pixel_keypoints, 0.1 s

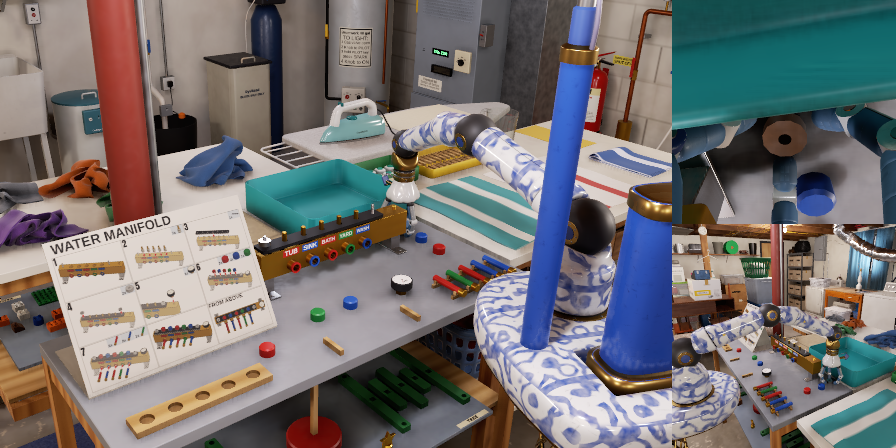R 183 13 2003, -1 91 41, 100 2 -1, 42, tips 0 -29 146, 25 15 146, -25 15 147. Base. Camera 856, 2 -91 -41

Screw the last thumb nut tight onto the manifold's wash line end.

R566446500555505500573506500t500501500i500499500m500500500 B500500500
